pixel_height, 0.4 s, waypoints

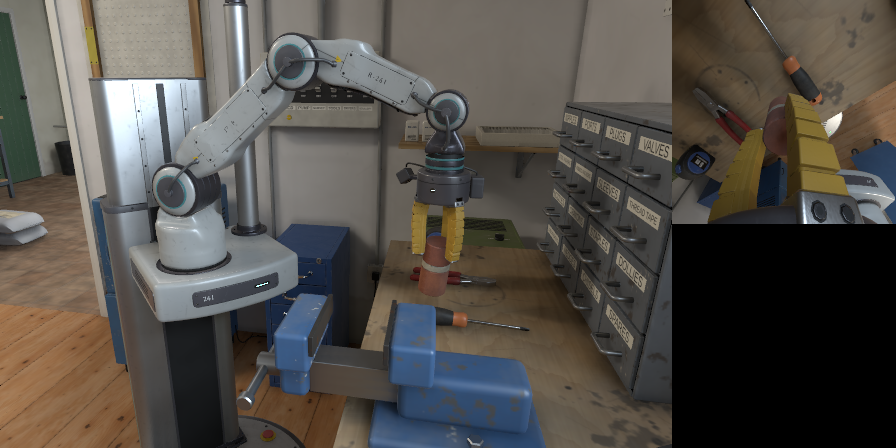R 181 302 771, 0 100 0, -56 0 -83, 47. Camera 417, 0 31 95, 100 0 0

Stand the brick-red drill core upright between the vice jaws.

R417210223500531500485
